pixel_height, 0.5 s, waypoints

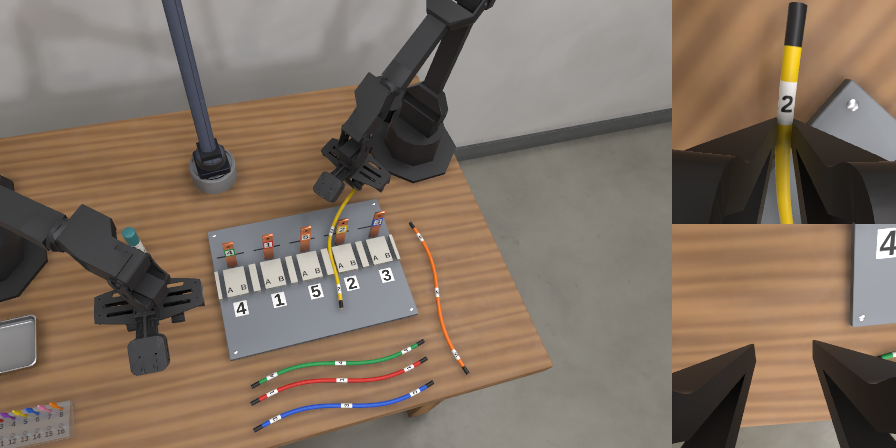R -215 828 275, 0 100 -1, 97 0 23, 30. L 116 949 632, 10 99 6, 79 -4 -62, 7. Camera 999, 7 87 49, 100 -8 0

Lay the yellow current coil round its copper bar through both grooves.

R163321171500500500499 L371192093524567465493
